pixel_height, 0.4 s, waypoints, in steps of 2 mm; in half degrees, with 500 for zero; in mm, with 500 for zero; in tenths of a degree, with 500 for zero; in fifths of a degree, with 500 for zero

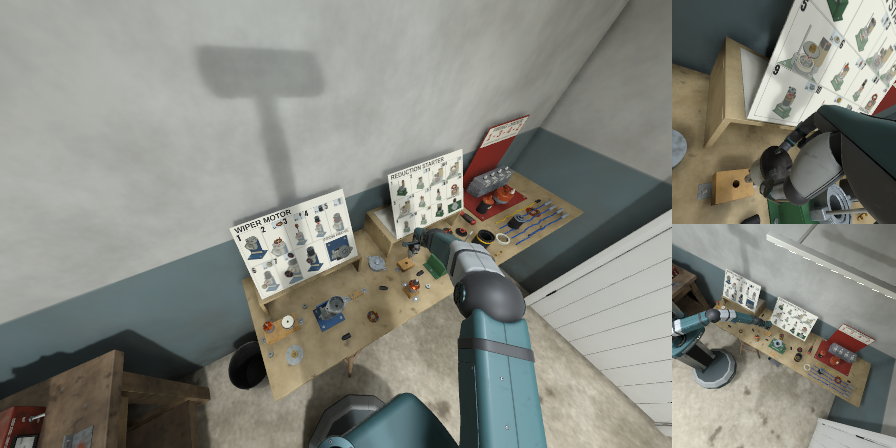R 335 796 544, 0 100 0, 22 0 97, 28, tips 15 17 124, 16 75 125, 6 45 63. Base. Head 62 50. Camera 961, 0 77 64, 100 0 0

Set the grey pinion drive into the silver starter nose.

R414244089500500500485t501518497i502484496m500500500 B500500500
